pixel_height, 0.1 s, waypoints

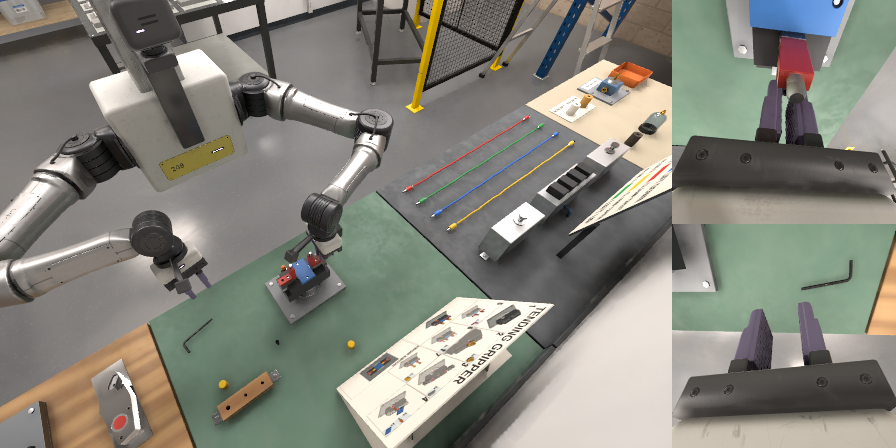R -331 687 318, 23 94 -23, -70 0 -71, 28. L -35 737 440, 0 100 0, -53 0 85, 9. Base. Camera 868, 0 81 59, 100 0 0

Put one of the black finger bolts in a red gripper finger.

R196285180500498500500 L324254131499588500492 B500500500
